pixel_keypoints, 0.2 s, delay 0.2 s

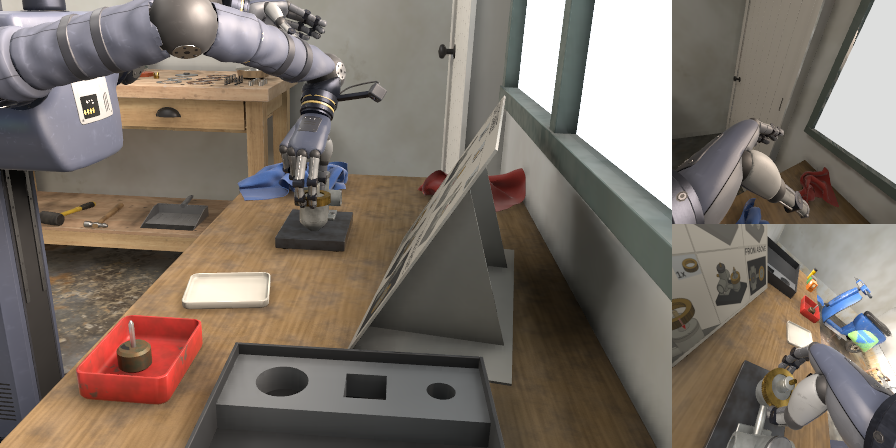R -38 -52 1073, -2 95 33, -29 31 -91, 55, tips 14 11 124, 24 81 126, 6 81 126, -10 43 56, -22 41 51. L -57 -404 1299, 82 56 -8, -41 50 -76, 96, tips 15 12 123, 21 -106 124, 4 -106 125, -13 -107 122, -28 -104 102. Base. Camera 396, 1 -94 -33

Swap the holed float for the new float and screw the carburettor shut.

R478353499466446501489465498t500495500i500507500m500507500r500499502l501499501 L426167500
